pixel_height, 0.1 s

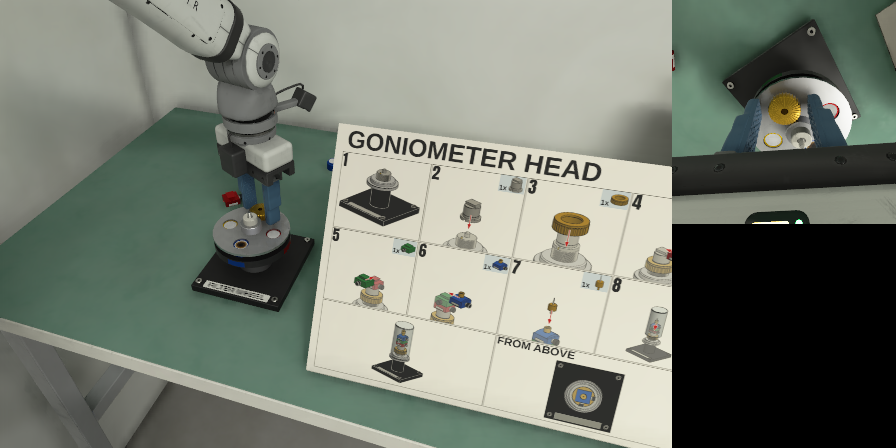R -109 436 572, 0 100 -1, 71 -1 -71, 44. Base. Camera 527, 0 63 77, 100 0 0

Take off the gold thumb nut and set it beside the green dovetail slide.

R260206090500500500460 B500500500
